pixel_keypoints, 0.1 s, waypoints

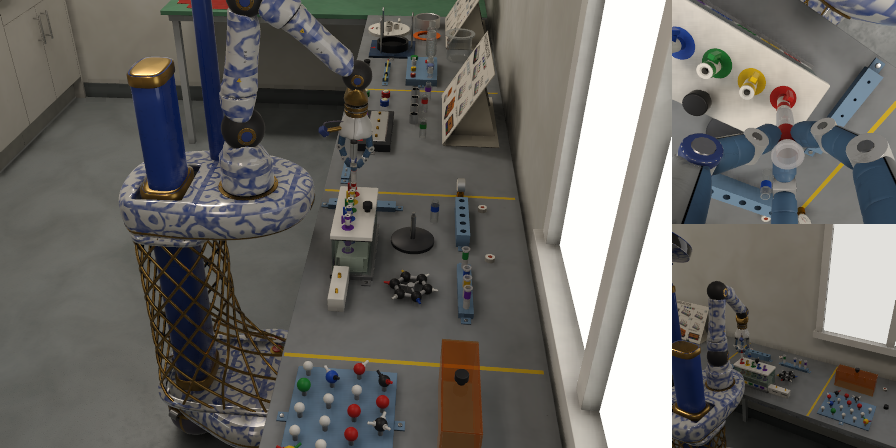R 49 -159 1955, -1 82 57, 11 -57 82, 9, tips 0 -11 145, 12 7 146, -10 6 145. Base. Camera 1173, -1 -83 -55

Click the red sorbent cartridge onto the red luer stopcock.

R519355504517418505518412502t501514492i479489486m520490488 B500500500
